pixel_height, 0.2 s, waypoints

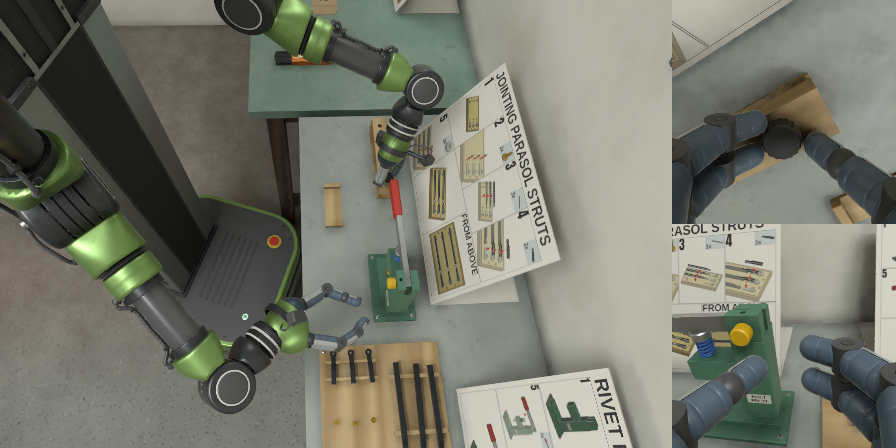R 62 751 183, 96 17 22, 23 0 -97, 20, tips 0 -19 145, 12 18 146, -12 18 146. L 150 874 532, 0 100 0, -53 0 -85, 24, tips 0 22 146, 12 -19 147, -12 -20 147. Base. Camera 927, 3 91 42, 100 -4 0

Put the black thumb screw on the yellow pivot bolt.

R355312177500500500501t500499500i500500500m500500500 L386174051500500500481t500494500i500506500m500505500 B500500500
